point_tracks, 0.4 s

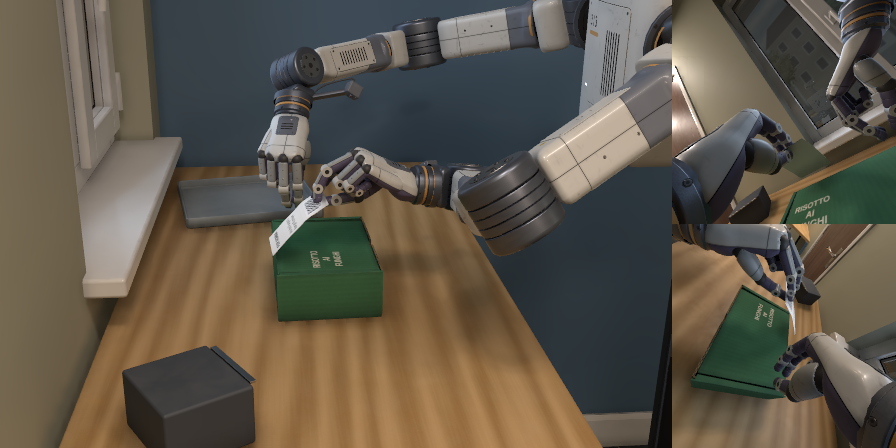R -69 -42 1441, 0 94 33, -17 33 -93, 6, tips 15 36 124, 24 58 125, 6 57 125, -10 40 66, -22 39 59. L -21 -39 1299, -85 53 4, 50 78 38, 0, tips 15 -42 124, 24 -53 125, 6 -53 125, -10 -42 57, -22 -42 52. Base. Camera 579, 0 -94 -35
0: (292.5, 127.2, 1.401)
1: (295.3, 195.2, 1.454)
2: (292.0, 200.0, 1.429)
3: (0.015, 0.036, 0.124)
4: (0.024, 0.058, 0.125)
5: (0.006, 0.057, 0.125)
6: (-0.010, 0.040, 0.066)
7: (-0.022, 0.039, 0.059)
10: (389.1, 154.9, 1.294)
11: (324.6, 202.4, 1.303)
12: (317.8, 191.8, 1.295)
13: (0.015, -0.042, 0.124)
14: (0.024, -0.053, 0.125)
15: (0.006, -0.053, 0.125)
16: (-0.010, -0.042, 0.057)
17: (-0.022, -0.042, 0.052)
base: (0.000, 0.000, 0.000)

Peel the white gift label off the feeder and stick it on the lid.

0: (292.6, 127.4, 1.402)
1: (295.4, 195.4, 1.454)
2: (292.1, 200.1, 1.430)
3: (0.015, 0.037, 0.124)
4: (0.023, 0.057, 0.125)
7: (-0.021, 0.039, 0.059)
10: (391.8, 148.4, 1.345)
11: (329.0, 192.7, 1.359)
12: (322.6, 182.5, 1.353)
13: (0.016, -0.053, 0.119)
14: (0.022, -0.046, 0.122)
15: (0.006, -0.048, 0.121)
16: (-0.010, -0.043, 0.056)
17: (-0.021, -0.042, 0.051)
